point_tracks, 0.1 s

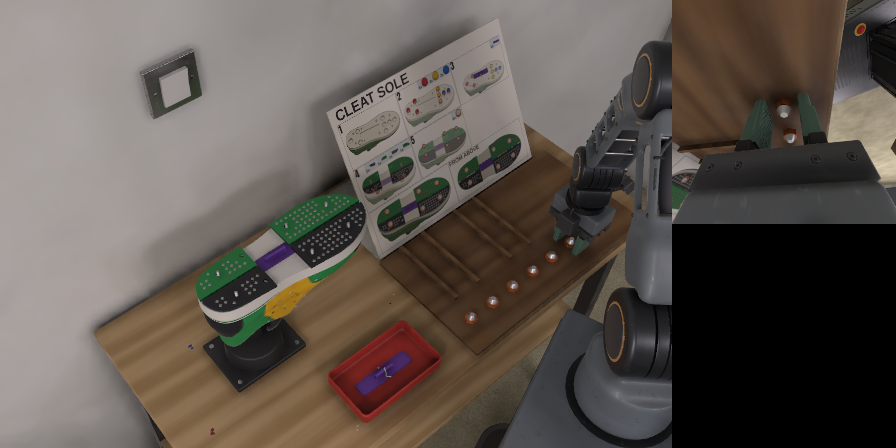R 439 26 1394, 1 64 77, 64 59 -50, 34. Camera 1118, -1 -64 -77
0: (586.8, 193.9, 1.302)
1: (559.5, 228.7, 1.407)
2: (582.5, 245.9, 1.380)

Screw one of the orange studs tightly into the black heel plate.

0: (586.6, 194.8, 1.303)
1: (559.3, 229.4, 1.409)
2: (582.2, 246.6, 1.382)
